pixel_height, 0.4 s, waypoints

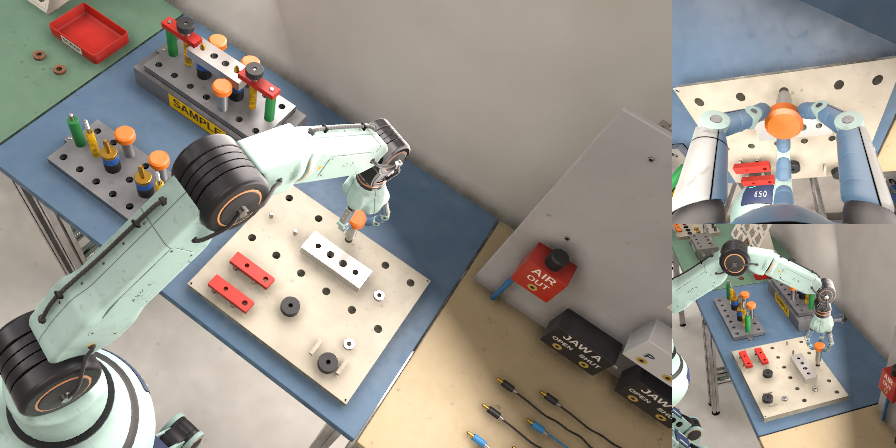R 212 1051 626, 1 100 0, 30 0 -95, 37, tips 0 -26 146, 23 13 146, -24 13 146. Base. Camera 1149, 14 86 50, 99 -16 0

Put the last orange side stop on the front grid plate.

R354210124500500500486t500518492i476487487m525486486 B500500500
